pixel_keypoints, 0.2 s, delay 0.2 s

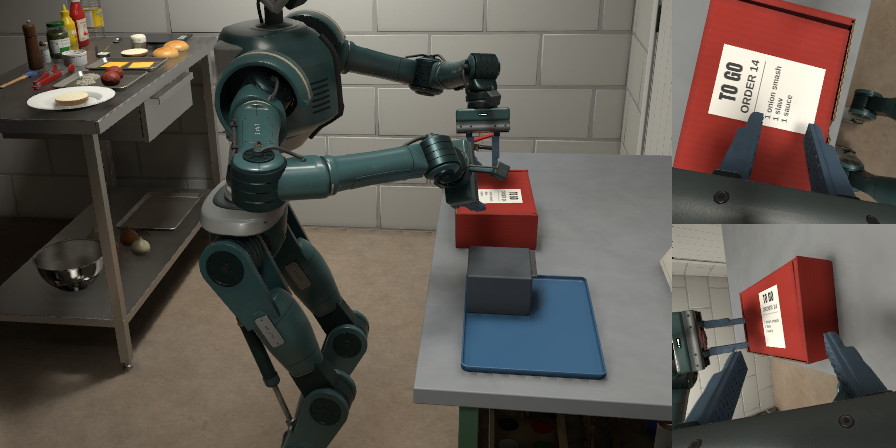R 262 -70 1563, 46 19 87, 5 97 -24, 70. L 312 -122 1781, 1 100 -1, -99 1 14, 37. Base. Camera 757, -4 -91 -41

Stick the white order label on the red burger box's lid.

R618419500 L655271530634354531677352528 B500500500
